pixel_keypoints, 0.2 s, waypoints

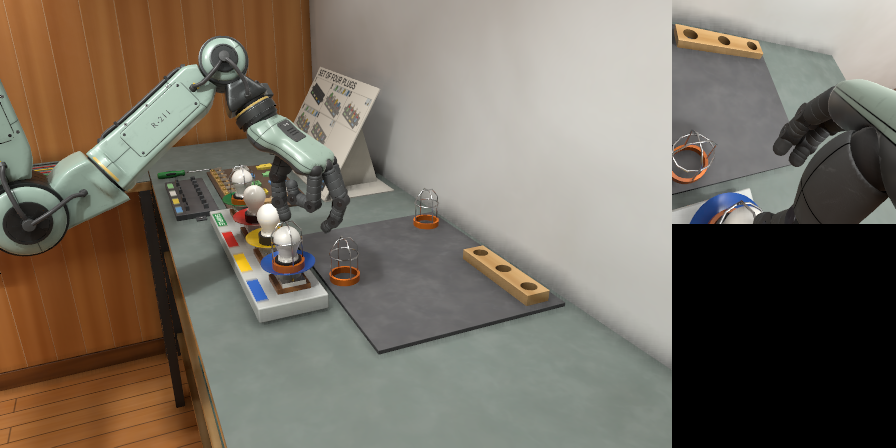R -46 -14 921, 0 91 42, 92 16 -36, 59, tips 19 17 148, 31 94 150, 8 94 150, -13 48 80. Base. Camera 512, -3 -92 -39

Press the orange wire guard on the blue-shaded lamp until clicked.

R467384506450488502491497503t500502501i500500500m500500500r500500500 B500500500
